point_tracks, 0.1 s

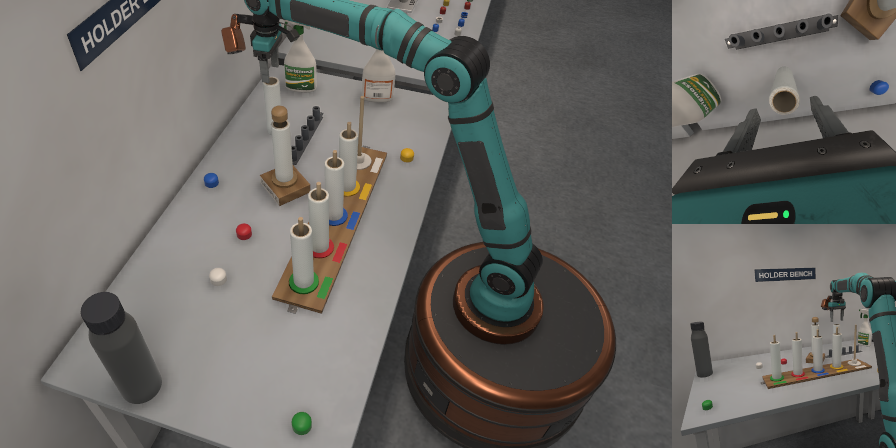R -188 -439 1635, -1 67 74, -26 72 -65, 70. Base. Camera 1145, 1 -67 -74
0: (266.0, 30.9, 1.546)
1: (274.5, 61.0, 1.665)
2: (264.1, 78.2, 1.606)
base: (0.000, 0.000, 0.000)

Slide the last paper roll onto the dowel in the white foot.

0: (266.0, 32.8, 1.550)
1: (274.5, 62.6, 1.668)
2: (264.1, 79.9, 1.610)
